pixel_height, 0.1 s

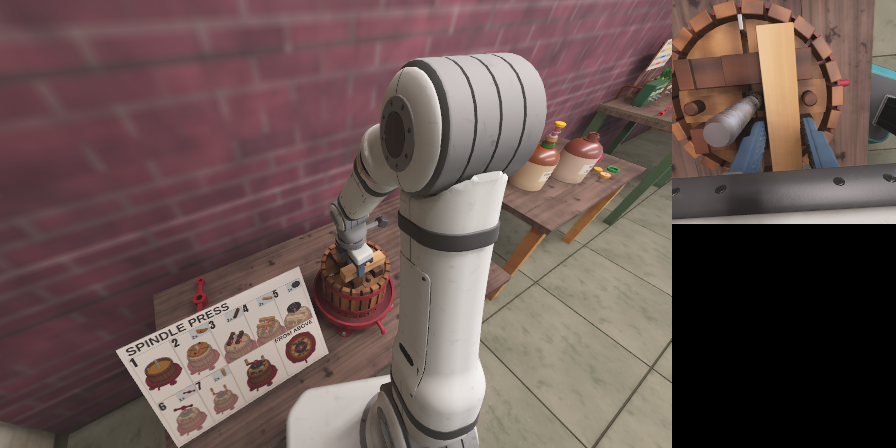R 56 595 449, 12 99 7, 51 0 -86, 38. Base. Camera 833, 0 69 73, 100 0 0

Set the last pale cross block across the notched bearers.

R357260264500498500500 B500500500
